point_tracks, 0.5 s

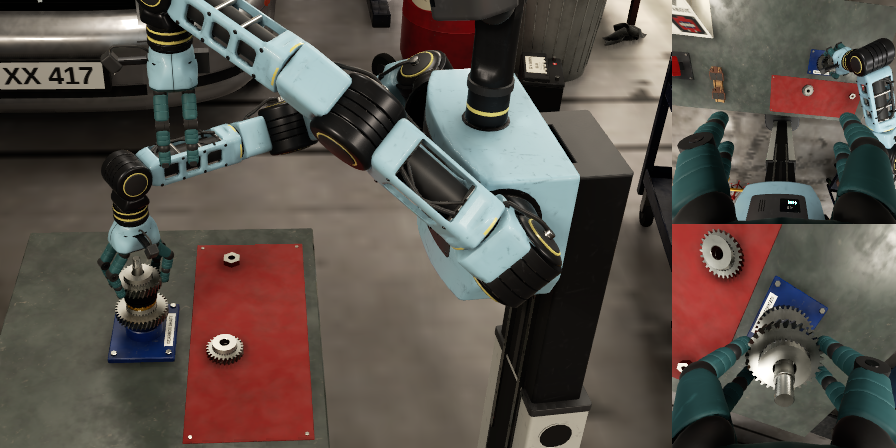R -354 96 1785, -3 80 59, -83 31 -46, 67, tips 19 -41 131, 19 42 131, -19 41 131, -19 -40 131. L -220 -128 1383, -3 81 59, -16 -59 79, 112, tips 19 66 131, 19 -66 131, -19 -66 131, -19 66 131. Base. Camera 1278, 3 -81 -59
0: (131.3, 223.0, 1.713)
1: (159.5, 268.8, 1.804)
2: (114.9, 285.0, 1.765)
3: (0.019, -0.041, 0.131)
4: (0.019, 0.042, 0.131)
5: (-0.019, 0.041, 0.131)
6: (-0.019, -0.040, 0.131)
10: (170.4, 52.3, 1.312)
11: (175.1, 107.3, 1.435)
12: (178.0, 156.0, 1.330)
13: (0.019, 0.066, 0.131)
14: (0.019, -0.066, 0.131)
15: (-0.019, -0.066, 0.131)
16: (-0.019, 0.066, 0.131)
base: (0.000, 0.000, 0.000)

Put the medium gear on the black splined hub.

0: (131.9, 227.7, 1.719)
1: (156.3, 274.5, 1.807)
2: (119.3, 287.9, 1.774)
3: (0.018, -0.018, 0.128)
4: (0.021, 0.003, 0.122)
5: (-0.017, 0.003, 0.122)
6: (-0.017, -0.002, 0.121)
10: (170.7, 52.4, 1.312)
11: (175.3, 107.3, 1.435)
12: (178.2, 156.1, 1.330)
